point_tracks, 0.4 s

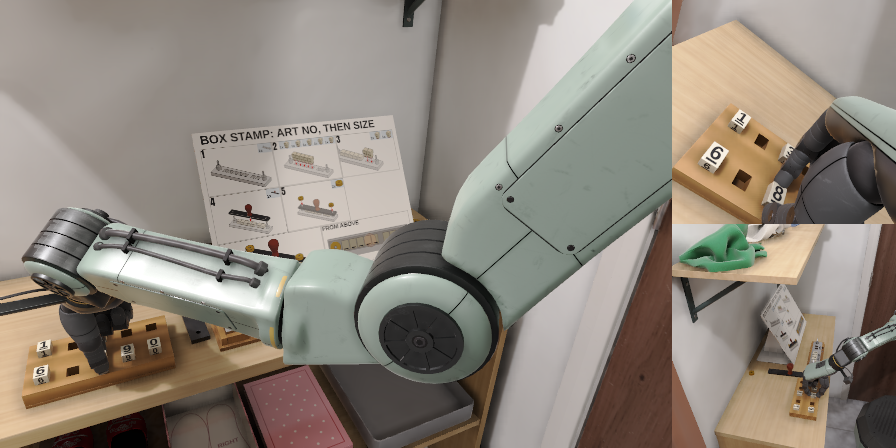R -329 180 660, -4 88 46, -40 -44 80, 7, tips 20 37 148, 21 72 150, 8 53 86, -13 48 76. Camera 508, 3 -89 -45
0: (80.8, 280.4, 0.604)
1: (99.3, 358.0, 0.649)
2: (99.3, 345.3, 0.671)
3: (0.020, 0.037, 0.148)
4: (0.021, 0.072, 0.150)
5: (0.008, 0.053, 0.086)
6: (-0.013, 0.048, 0.076)

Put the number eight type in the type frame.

0: (77.8, 269.4, 0.597)
1: (96.7, 347.0, 0.645)
2: (96.7, 337.7, 0.661)
3: (0.021, 0.049, 0.145)
4: (0.023, 0.060, 0.147)
5: (0.008, 0.053, 0.079)
6: (-0.013, 0.049, 0.071)
